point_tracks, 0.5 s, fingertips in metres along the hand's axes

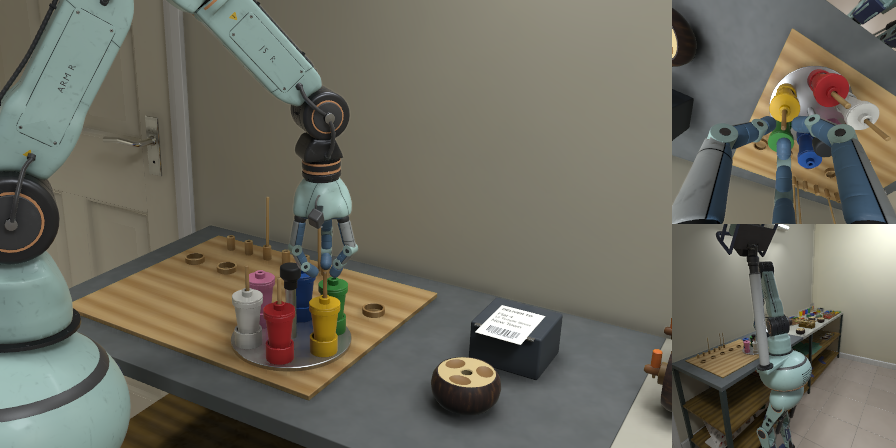R -18 67 1289, 2 93 36, -82 -19 54, 22, tips 0 -19 146, 16 10 146, -16 9 147. Base. Camera 683, 1 -94 -35
0: (321.3, 194.1, 1.245)
1: (334.2, 268.0, 1.277)
2: (313.0, 262.3, 1.300)
3 thumb: (0.000, -0.019, 0.146)
4 index: (0.016, 0.010, 0.146)
5 middle: (-0.016, 0.009, 0.147)
base: (0.000, 0.000, 0.000)

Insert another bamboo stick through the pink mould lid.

0: (305.0, 158.4, 1.326)
1: (316.4, 229.1, 1.357)
2: (297.5, 223.7, 1.382)
3 thumb: (0.000, -0.020, 0.147)
5 middle: (-0.017, 0.010, 0.147)
